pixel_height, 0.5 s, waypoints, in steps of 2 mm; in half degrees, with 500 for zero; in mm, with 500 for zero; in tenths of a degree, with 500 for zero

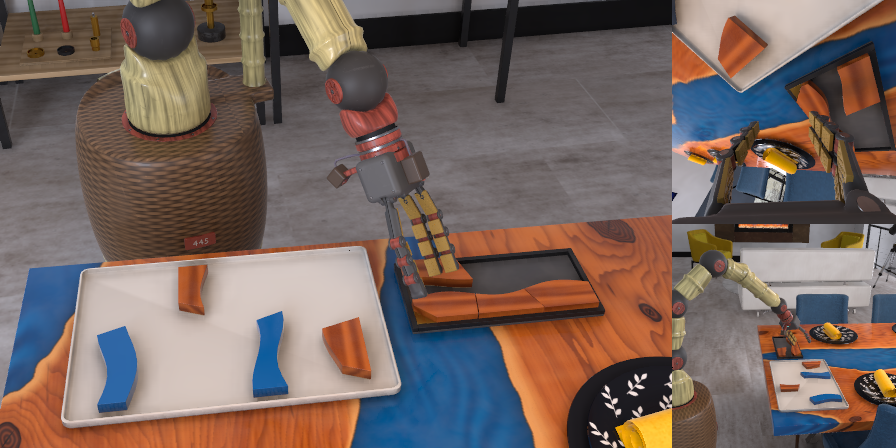R 133 791 903, 37 81 -45, 45 27 85, 80. Base. Camera 1678, 0 62 79, 100 -1 0

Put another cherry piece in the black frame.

R376291443523559479500 B500500500
